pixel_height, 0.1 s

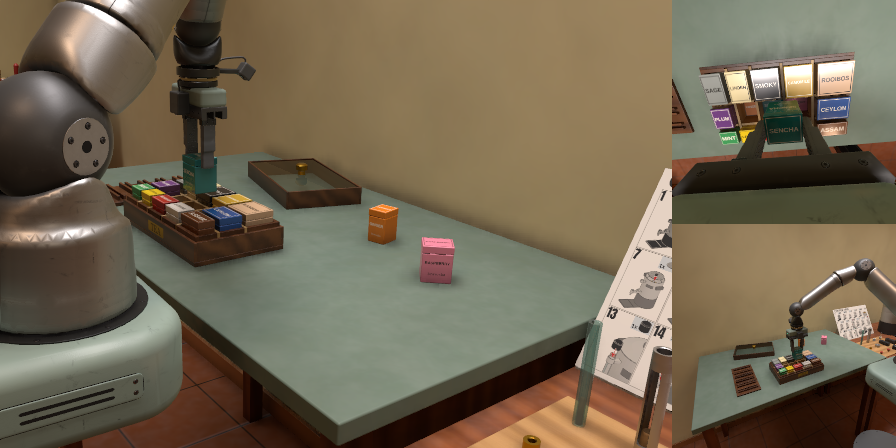R -221 269 1176, 0 100 -1, 61 -1 -79, 47. Base. Camera 411, 1 31 95, 100 -4 0

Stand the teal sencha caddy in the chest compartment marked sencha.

R189158136501500500490 B500500500
